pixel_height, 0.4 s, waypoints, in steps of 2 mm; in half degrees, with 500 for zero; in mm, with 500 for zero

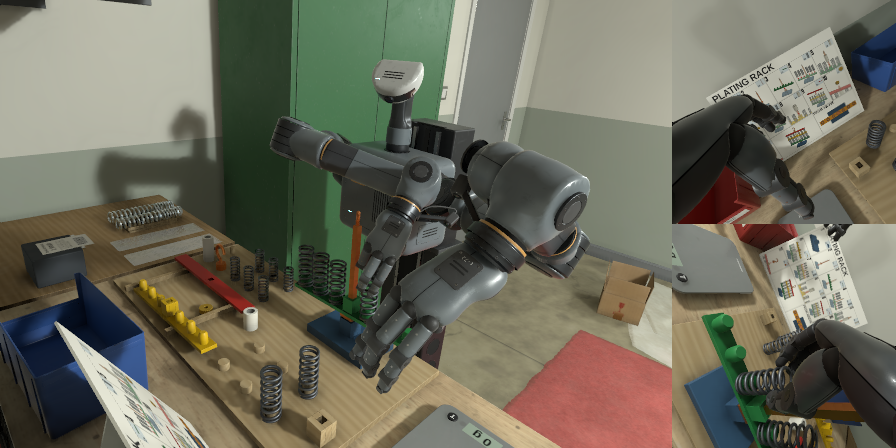R 95 415 738, -31 94 11, -38 -1 -93, 33, tips 17 20 124, 26 69 125, 6 69 125, -13 42 57. L 99 313 425, -16 97 21, 80 0 60, 96, tips 17 13 122, 29 -106 123, 6 -107 125, -18 -107 121. Camera 1486, 2 38 93, 100 -6 0

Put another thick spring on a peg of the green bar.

R368267553499499498527t500488500i501515500m500515500r500499505
